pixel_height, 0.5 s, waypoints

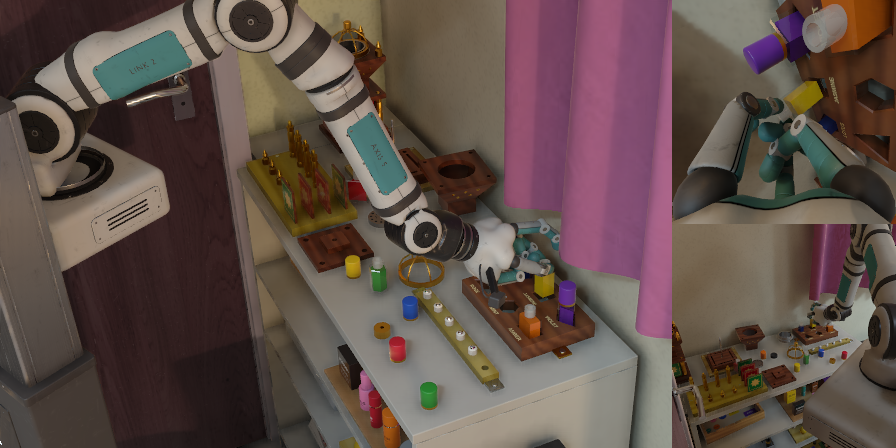R 248 1023 1382, 81 53 26, -42 20 88, 14, tips 0 -14 146, -21 7 87, -10 -14 112, -6 13 147, -39 -13 146. Base. Camera 1115, -4 55 83, 100 8 0

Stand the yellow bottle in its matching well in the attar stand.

R540266087509511501486t500507496i501499506m498498493r503490495l500500500
